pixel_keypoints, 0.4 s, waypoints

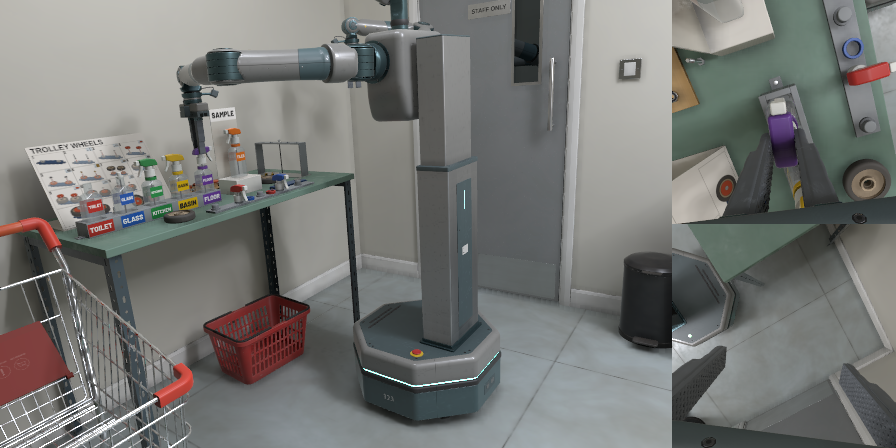R 85 -644 2342, 7 96 26, -24 -24 94, 125. L -492 -266 1819, 7 96 26, 69 15 -71, 23. Base. Camera 1222, -8 -96 -26

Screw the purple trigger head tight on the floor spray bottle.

R515252500 L359340500363390504366389497 B500500500
